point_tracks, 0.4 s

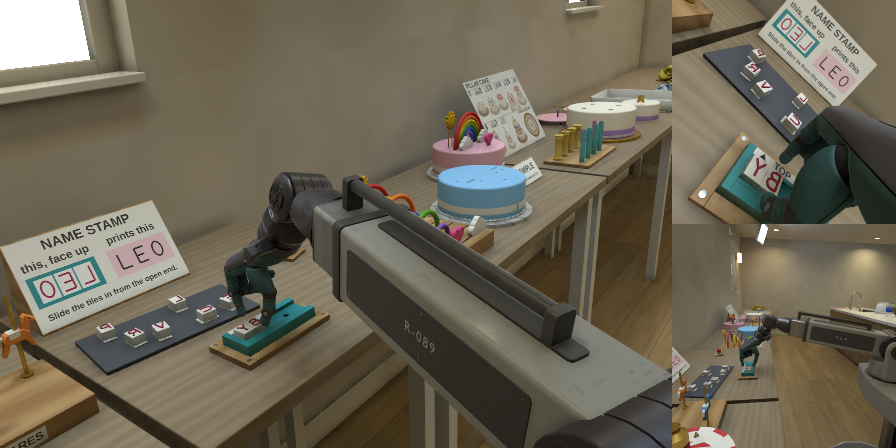R -129 138 933, 6 94 35, -78 -17 60, 17, tips 16 22 122, 15 73 123, 7 34 73, -8 29 67, -17 31 58. Base. Camera 1358, -6 -94 -34
0: (242.5, 240.4, 0.891)
1: (260.0, 315.1, 0.922)
2: (243.4, 309.0, 0.944)
3: (0.016, 0.022, 0.122)
4: (0.015, 0.073, 0.123)
5: (0.007, 0.034, 0.073)
6: (-0.008, 0.029, 0.067)
7: (-0.017, 0.031, 0.058)
base: (0.000, 0.000, 0.000)

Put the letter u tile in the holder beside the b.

0: (232.1, 230.6, 0.894)
1: (252.4, 303.0, 0.932)
2: (231.2, 298.8, 0.948)
3: (0.015, 0.020, 0.122)
4: (0.015, 0.075, 0.123)
5: (0.006, 0.036, 0.086)
6: (-0.009, 0.031, 0.077)
7: (-0.018, 0.031, 0.068)
